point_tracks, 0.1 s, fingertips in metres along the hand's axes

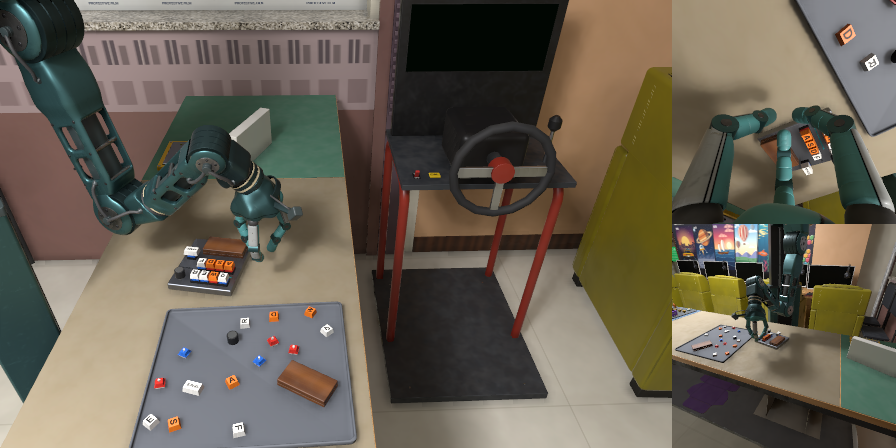R -147 47 991, -1 81 59, -90 24 -36, 23, tips 0 -19 152, 18 10 153, -17 10 152. Base. Camera 1495, 1 -81 -58
0: (255.5, 196.0, 0.920)
1: (270.6, 244.1, 0.999)
2: (249.7, 249.8, 0.983)
3 thumb: (0.000, -0.019, 0.152)
4 index: (0.018, 0.010, 0.153)
5 middle: (-0.017, 0.010, 0.152)
base: (0.000, 0.000, 0.000)

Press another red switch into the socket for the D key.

0: (264.1, 216.7, 0.867)
1: (280.3, 267.4, 0.942)
2: (257.2, 271.3, 0.932)
3 thumb: (0.000, -0.020, 0.152)
4 index: (0.017, 0.010, 0.153)
